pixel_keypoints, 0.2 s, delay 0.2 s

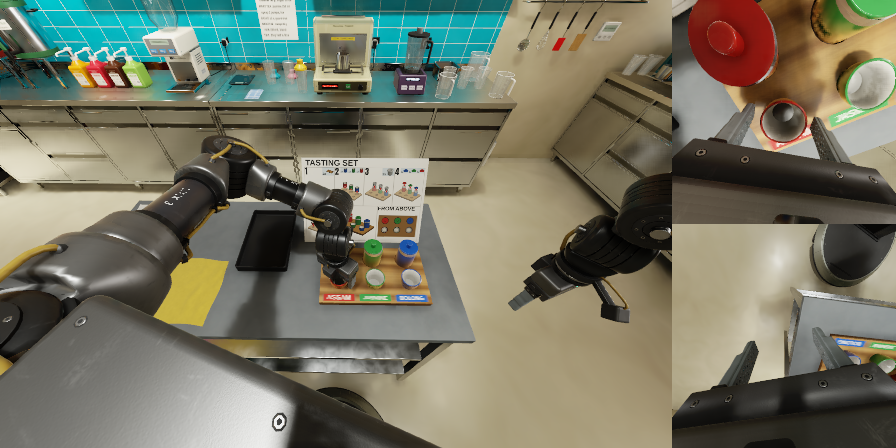R 440 168 532, 0 66 75, -94 25 -22, 76. L 11 161 719, 8 59 80, 79 46 -41, 78. Base. Head 20 49. Camera 703, 0 -66 -75

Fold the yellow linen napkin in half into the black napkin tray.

R732569500 L500535448514580454491554454 B500500500
